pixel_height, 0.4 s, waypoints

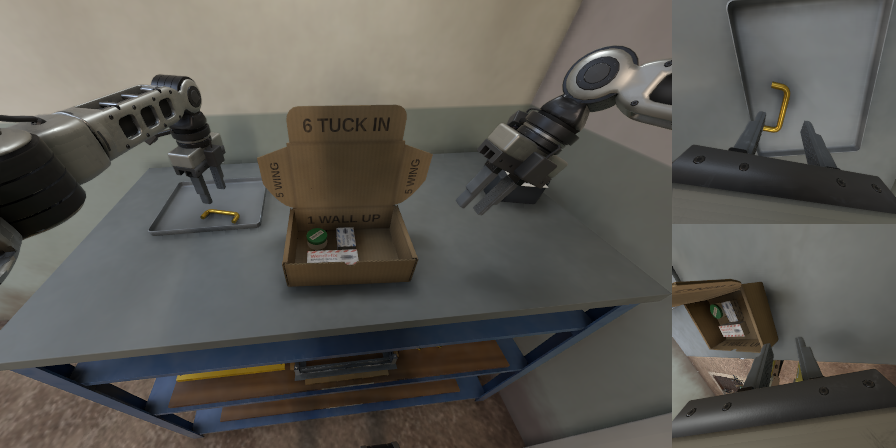R 242 262 342, -42 91 -2, 91 42 4, 32. L -291 332 481, -3 100 1, 18 0 98, 50. Base. Camera 407, 0 67 74, 100 0 0

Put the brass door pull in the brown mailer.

L213190075500500500494 B500500500
